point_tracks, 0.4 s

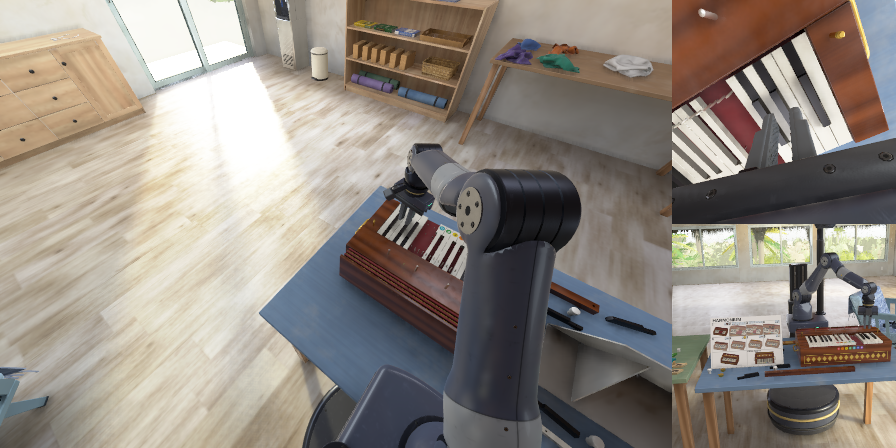R 217 -18 764, 1 63 77, -65 -59 49, 15. Base. Camera 775, 0 -63 -78
0: (413.5, 189.0, 0.671)
1: (408.6, 220.5, 0.755)
2: (399.9, 214.1, 0.772)
base: (0.000, 0.000, 0.000)

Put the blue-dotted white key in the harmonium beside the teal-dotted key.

0: (417.0, 186.2, 0.653)
1: (413.3, 220.0, 0.735)
2: (401.0, 211.1, 0.758)
